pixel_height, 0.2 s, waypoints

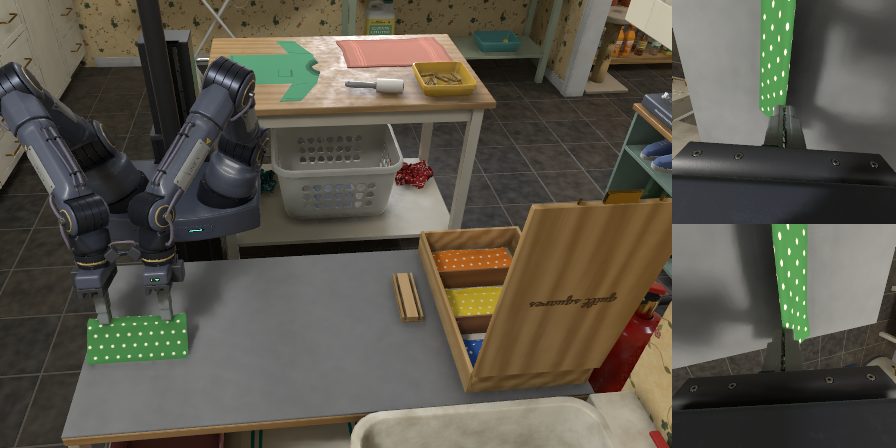R -455 875 785, 3 96 -28, 10 -28 -95, 2. L -333 876 799, 3 96 -28, -11 28 95, 2. Base. Camera 946, 1 62 78, 100 -2 0

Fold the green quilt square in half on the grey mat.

R107314061495500500499 L167311060494501499499
